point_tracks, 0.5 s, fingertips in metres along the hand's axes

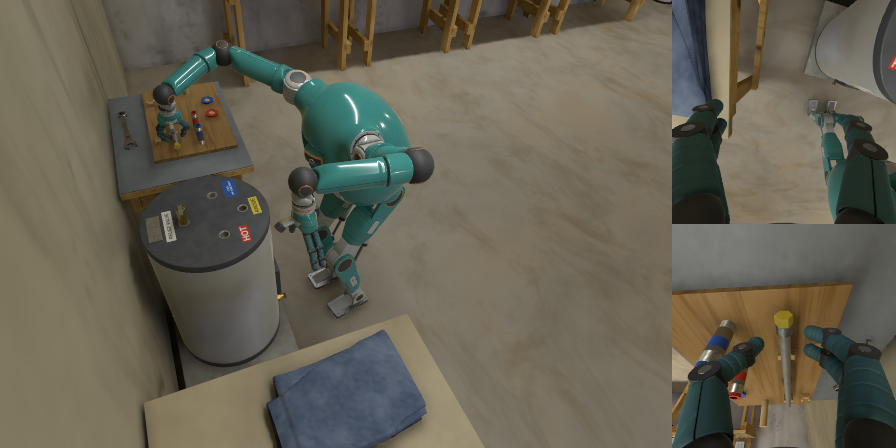R -645 -353 1848, -15 44 88, -93 24 -28, 44, tips 0 -31 146, 12 30 146, -12 30 147. L -86 60 1276, -3 69 73, -52 -63 57, 126, tips 0 75 145, 12 -74 147, -12 -74 147. Base. Camera 2001, 3 -69 -73
0: (168.2, 114.9, 1.742)
1: (181.5, 132.9, 1.857)
2: (165.1, 135.9, 1.839)
3 thumb: (0.000, -0.031, 0.146)
4 index: (0.012, 0.030, 0.146)
5 middle: (-0.012, 0.030, 0.147)
10: (302.9, 214.3, 1.189)
11: (291.2, 227.9, 1.318)
12: (317.0, 262.9, 1.234)
13 thumb: (0.000, 0.075, 0.145)
14 index: (0.012, -0.074, 0.147)
15 middle: (-0.012, -0.074, 0.147)
base: (0.000, 0.000, 0.000)

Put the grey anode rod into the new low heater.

0: (170.4, 122.8, 1.784)
1: (183.3, 140.0, 1.899)
2: (167.2, 143.0, 1.881)
3 thumb: (0.000, -0.032, 0.145)
5 middle: (-0.012, 0.029, 0.147)
10: (302.8, 214.3, 1.189)
11: (291.2, 227.9, 1.318)
12: (316.9, 262.8, 1.235)
